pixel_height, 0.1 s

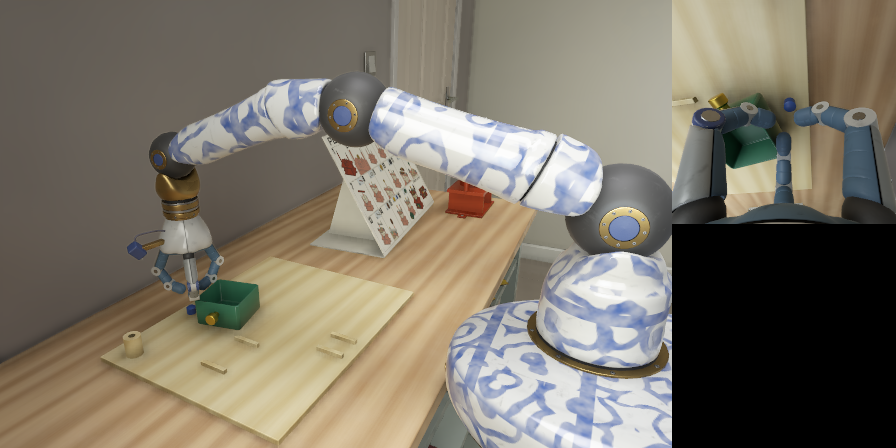R -264 424 784, 0 100 0, -35 0 94, 24, tips 0 -19 131, 18 10 132, -18 10 133. Base. Camera 475, -1 35 94, 100 2 0

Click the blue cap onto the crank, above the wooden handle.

R197295047500500500502t500498502i500500500m500501500 B500500500
